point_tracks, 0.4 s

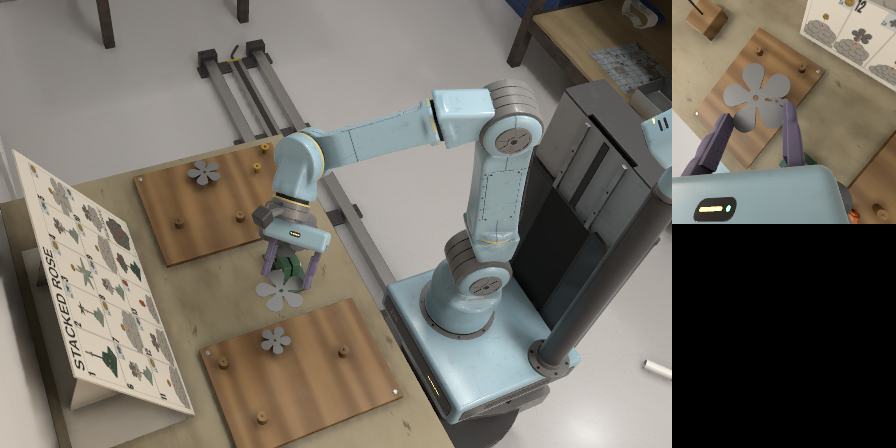R -108 75 1214, -30 95 4, -95 -30 11, 58. Camera 1166, 11 -60 -79
0: (291.0, 198.7, 1.209)
1: (291.8, 276.1, 1.210)
2: (247.0, 261.4, 1.219)

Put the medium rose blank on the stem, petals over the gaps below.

0: (291.2, 147.3, 1.248)
1: (295.1, 221.4, 1.250)
2: (255.7, 212.2, 1.254)
